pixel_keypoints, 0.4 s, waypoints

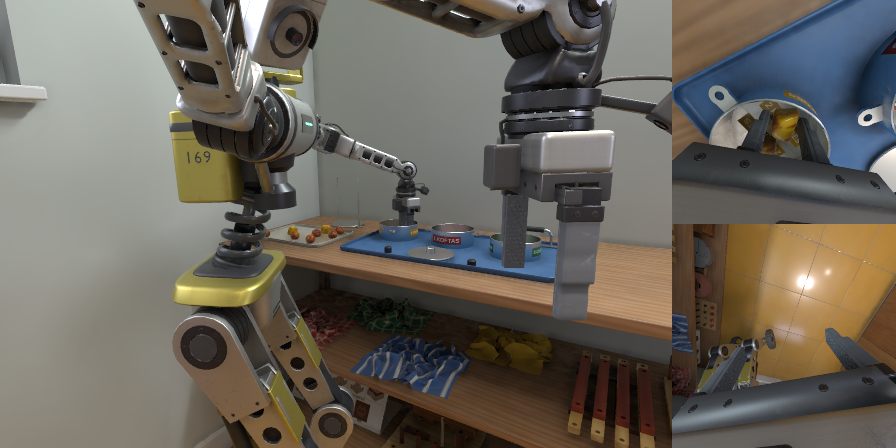R 175 45 343, 4 98 20, -10 21 -97, 110. L 241 25 1351, 4 98 20, 31 18 -93, 40. Base. Camera 332, -4 -98 -20

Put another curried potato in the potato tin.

L564436497569490492559485499 B500500500
